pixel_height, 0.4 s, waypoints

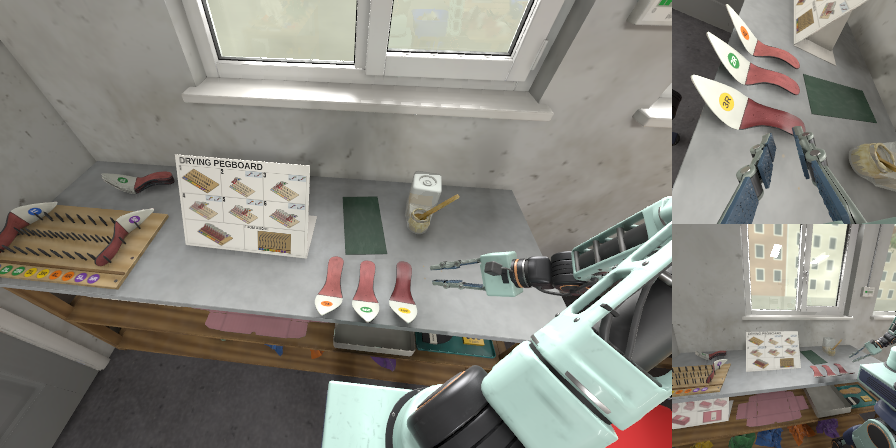R 285 655 389, -64 67 37, -12 -57 81, 28. Base. Head 6 49. Camera 757, 0 75 66, 100 0 0

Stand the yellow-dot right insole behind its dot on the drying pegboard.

R437313068525487546500 B500500500 E499500
